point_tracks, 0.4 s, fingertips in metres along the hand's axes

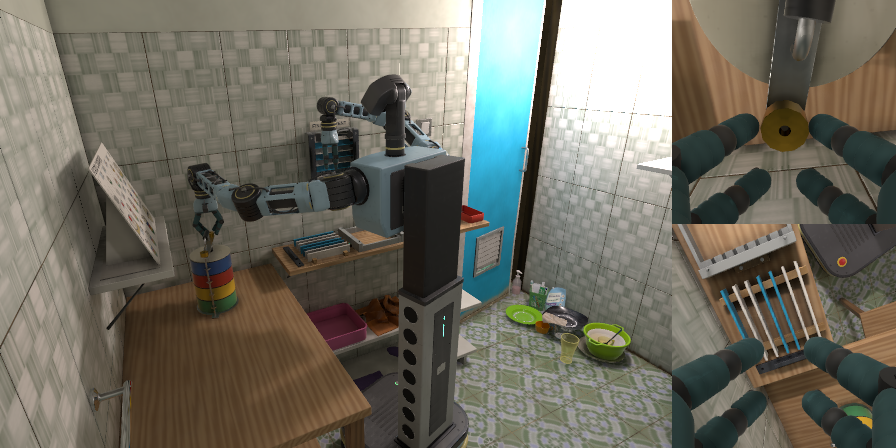R -20 -235 1599, 5 93 36, 8 36 -93, 22, tips 19 -19 131, 19 19 131, -19 19 131, -19 -19 131. L -472 26 1521, 5 93 37, -95 15 -26, 28, tips 19 22 131, 19 -22 130, -19 -16 129, -19 16 129. Base. Camera 817, -5 -93 -37
0: (328.2, 132.3, 1.556)
1: (329.5, 162.0, 1.619)
2: (330.2, 164.4, 1.580)
3 thumb: (0.019, -0.019, 0.131)
4 index: (0.019, 0.019, 0.131)
5 middle: (-0.019, 0.019, 0.131)
6 ring: (-0.019, -0.019, 0.131)
10: (203.6, 199.4, 1.477)
11: (202.3, 230.8, 1.515)
12: (215.5, 228.8, 1.527)
13 thumb: (0.019, 0.022, 0.131)
14 index: (0.019, -0.022, 0.130)
15 middle: (-0.019, -0.016, 0.129)
16 ring: (-0.019, 0.016, 0.129)
base: (0.000, 0.000, 0.000)

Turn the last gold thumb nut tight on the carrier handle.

0: (328.3, 132.3, 1.556)
1: (329.6, 162.0, 1.619)
2: (330.3, 164.3, 1.579)
3 thumb: (0.019, -0.020, 0.131)
6 ring: (-0.019, -0.020, 0.131)
10: (199.1, 200.5, 1.466)
11: (200.7, 233.8, 1.489)
12: (208.6, 228.7, 1.532)
13 thumb: (0.018, 0.023, 0.131)
14 index: (0.019, -0.023, 0.131)
15 middle: (-0.019, -0.021, 0.130)
16 ring: (-0.019, 0.022, 0.131)
